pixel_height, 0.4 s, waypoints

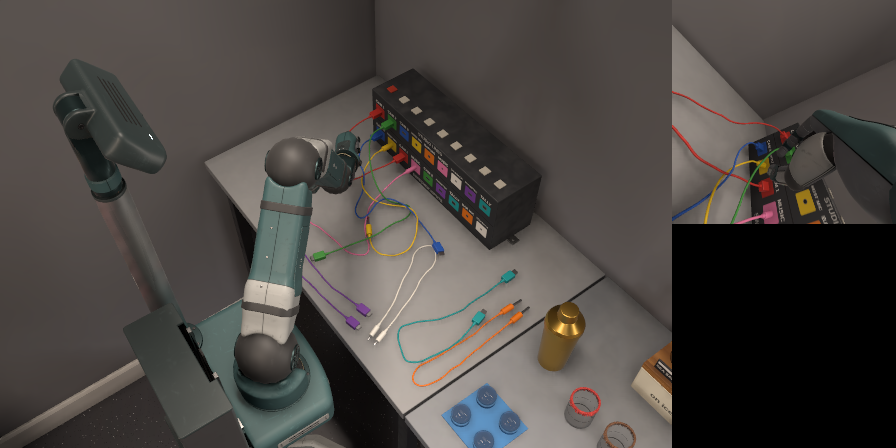R -25 1348 1285, 35 84 42, -9 -41 91, 6, tips 16 31 123, 16 62 125, 6 43 74. Base. Camera 1497, -5 78 62, 100 6 0

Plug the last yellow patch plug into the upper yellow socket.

R360184118526543572507t500495501i500504501m499500500 B500500500
